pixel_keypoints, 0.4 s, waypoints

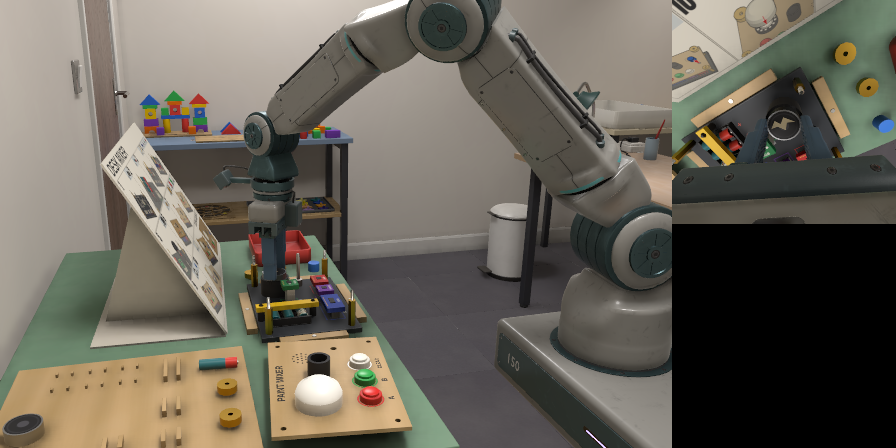R -102 72 1034, -1 96 28, 21 -28 94, 38. Base. Camera 423, 0 -96 -29

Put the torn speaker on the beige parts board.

R426420462425536467433522459 B500500500
